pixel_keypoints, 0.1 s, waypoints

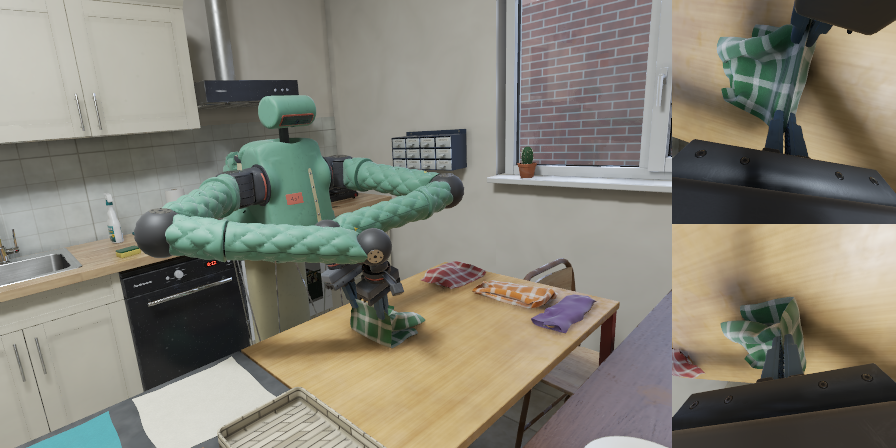R 121 231 1106, 16 85 50, -73 44 -52, 4. L 55 218 1185, 38 90 23, -73 44 -52, 5. Base. Camera 707, -8 -97 -23

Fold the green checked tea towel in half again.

R534590486544637491536649487 L498568498510629496518620500
